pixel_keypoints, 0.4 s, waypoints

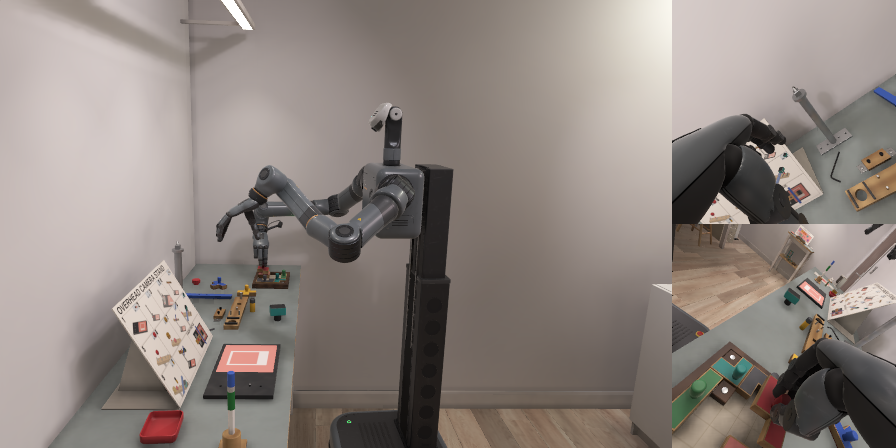R -320 171 2194, -2 98 19, 8 19 -98, 6, tips 17 36 123, 25 59 124, 6 59 124, -14 42 57. L -318 40 1633, -3 98 20, 99 0 13, 96, tips 17 13 122, 29 -106 123, 6 -107 125, -18 -107 121. Base. Camera 716, 3 -98 -20

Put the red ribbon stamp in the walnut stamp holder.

R427526503427564500427565505t502515495i499493498m500494497r500499500 L403463500 B500500500
